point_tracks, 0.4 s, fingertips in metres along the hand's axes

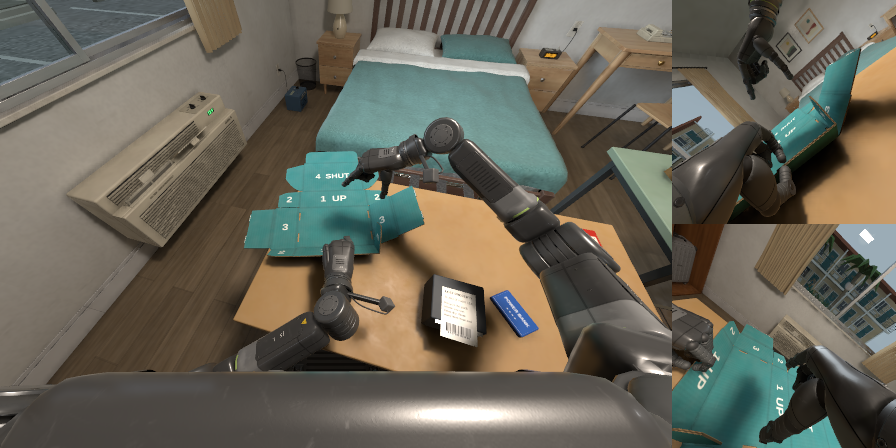R 76 -95 605, -23 52 82, -96 -28 -9, 65, tips 16 -8 124, 15 101 125, 6 43 74, -10 40 66, -22 39 60. L 23 82 630, 0 5 100, -6 100 -5, 0, tips 18 -35 105, 19 -55 107, 7 -45 63, -11 -43 56, -22 -42 51. Base. Head 0 54. Camera 1410, 0 -57 -82
0: (380.7, 153.2, 0.506)
1: (377.8, 192.5, 0.608)
2: (348.1, 183.2, 0.601)
3 thumb: (0.016, -0.008, 0.124)
4 index: (0.015, 0.101, 0.125)
5 middle: (0.006, 0.043, 0.074)
6 ring: (-0.010, 0.040, 0.066)
7 little: (-0.022, 0.039, 0.060)
10: (345.1, 256.4, 0.510)
11: (343.0, 255.8, 0.629)
12: (343.4, 248.4, 0.630)
13 thumb: (0.018, -0.035, 0.105)
14 index: (0.019, -0.055, 0.107)
15 middle: (0.007, -0.045, 0.063)
16 ring: (-0.011, -0.043, 0.056)
17 little: (-0.022, -0.042, 0.051)
base: (0.000, 0.000, 0.000)
head: (-0.001, 0.943)

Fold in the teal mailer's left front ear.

0: (361.7, 160.9, 0.542)
1: (367.4, 197.1, 0.641)
2: (336.2, 190.0, 0.640)
3 thumb: (0.016, -0.012, 0.123)
4 index: (0.016, 0.106, 0.123)
6 ring: (-0.010, 0.041, 0.066)
7 little: (-0.021, 0.039, 0.060)
10: (332.0, 260.4, 0.466)
11: (331.7, 261.9, 0.585)
12: (333.0, 247.4, 0.586)
13 thumb: (0.016, -0.021, 0.106)
14 index: (0.016, -0.071, 0.107)
15 middle: (0.007, -0.044, 0.072)
16 ring: (-0.010, -0.040, 0.063)
17 little: (-0.021, -0.039, 0.056)
